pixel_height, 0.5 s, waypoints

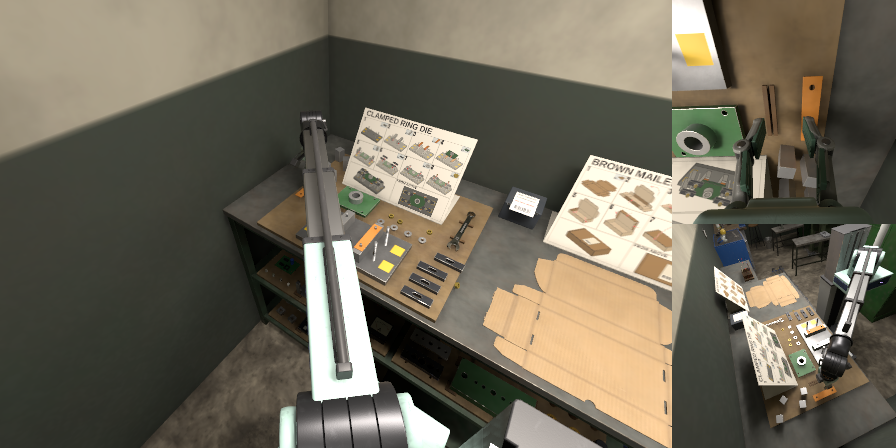R -79 701 962, 0 100 -1, -82 0 57, 48. Base. Camera 792, 0 70 72, 100 0 0

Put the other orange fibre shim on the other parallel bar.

R307180061500500500500
